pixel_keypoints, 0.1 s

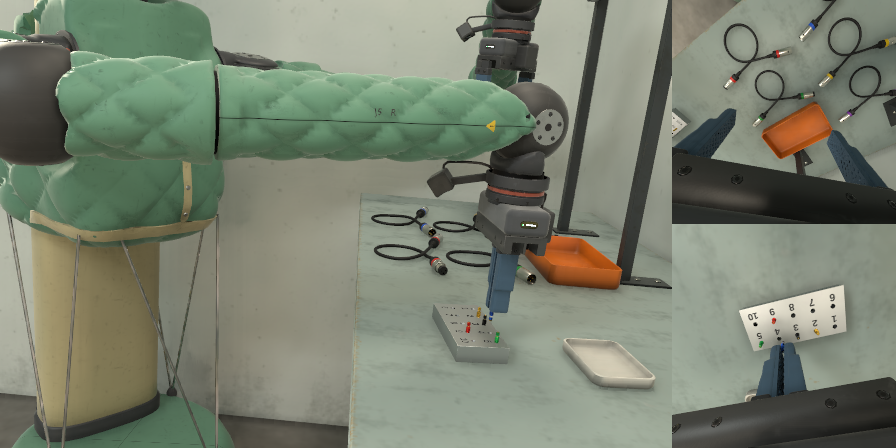R 191 90 739, -9 96 25, -5 -25 97, 4. L 283 -190 1078, -8 97 24, 74 -11 67, 110. Camera 311, 8 -97 -24

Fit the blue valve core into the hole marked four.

R676474496662626499657617493 L672226500682335500640333500
